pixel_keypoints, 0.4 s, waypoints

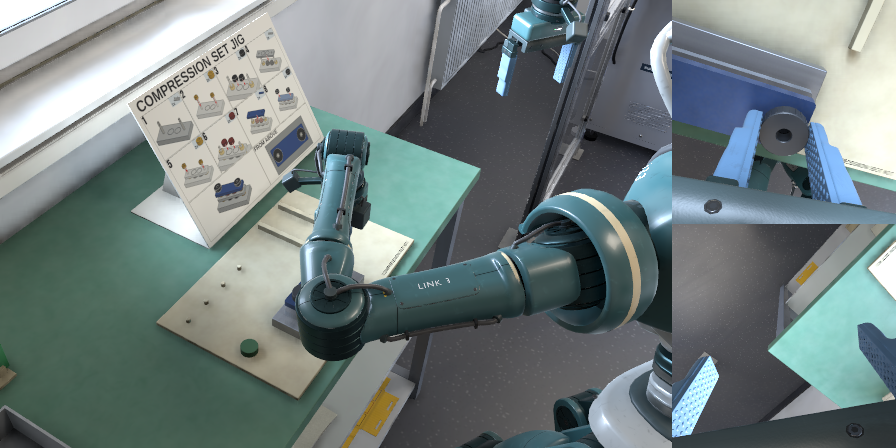R 332 -243 1192, -5 74 67, -90 26 -35, 110. L 4 45 1198, -5 74 67, 42 -59 69, 34. Base. Camera 933, 5 -74 -67

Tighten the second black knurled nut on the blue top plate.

R712186500 L505457500512530493490545507 B500500500
